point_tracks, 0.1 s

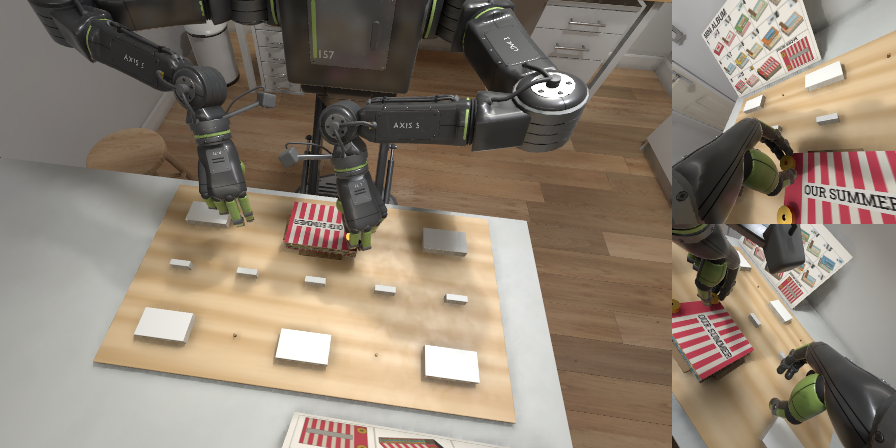R -182 -33 657, -1 53 85, 25 82 -51, 36, tips 15 21 125, 24 72 126, 6 72 125, -10 40 66, -21 39 59. L 31 24 664, -2 54 84, -36 -79 50, 17, tips 15 -30 124, 24 -61 125, 6 -63 125, -10 -43 56, -22 -42 51. Base. Camera 636, 2 -54 -84
0: (226.2, 164.2, 0.555)
1: (240.6, 194.9, 0.671)
2: (243.7, 217.6, 0.642)
3: (0.015, 0.021, 0.125)
4: (0.024, 0.072, 0.126)
5: (0.006, 0.072, 0.125)
6: (-0.010, 0.040, 0.066)
7: (-0.021, 0.039, 0.059)
10: (354.7, 199.1, 0.563)
11: (347.2, 227.9, 0.673)
12: (354.4, 243.1, 0.655)
13: (0.015, -0.030, 0.124)
14: (0.024, -0.061, 0.125)
15: (0.006, -0.063, 0.125)
16: (-0.010, -0.043, 0.056)
17: (-0.022, -0.042, 0.051)
base: (0.000, 0.000, 0.000)

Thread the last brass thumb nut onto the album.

0: (226.2, 163.9, 0.555)
1: (240.6, 194.6, 0.671)
2: (243.7, 217.4, 0.642)
4: (0.024, 0.073, 0.125)
5: (0.006, 0.073, 0.125)
6: (-0.010, 0.041, 0.065)
7: (-0.021, 0.040, 0.059)
10: (354.7, 198.8, 0.562)
11: (348.6, 230.7, 0.669)
12: (352.9, 239.6, 0.658)
13: (0.015, -0.037, 0.122)
14: (0.024, -0.058, 0.125)
15: (0.006, -0.057, 0.124)
16: (-0.011, -0.042, 0.057)
17: (-0.021, -0.041, 0.052)
